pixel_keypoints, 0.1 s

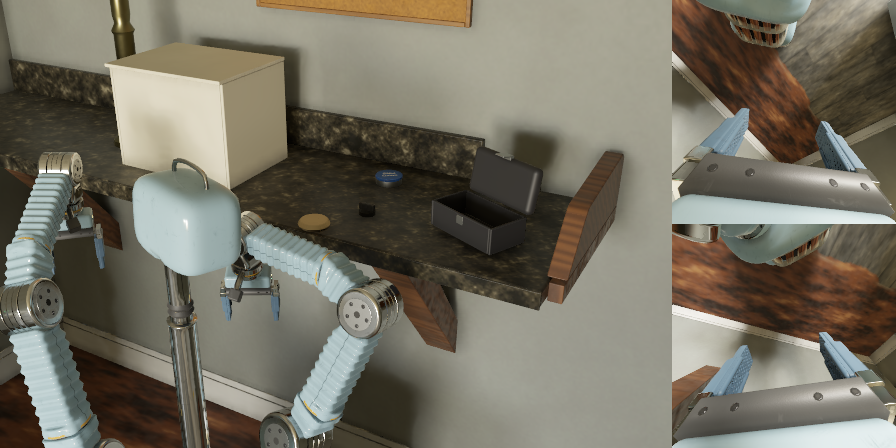R -184 196 1733, 1 79 61, -100 0 2, 94. L -568 88 1722, 1 90 43, -97 12 -22, 94. Camera 1775, -1 -90 -43

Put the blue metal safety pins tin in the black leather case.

R414554475446611482394611484 L233484499215563500269553500
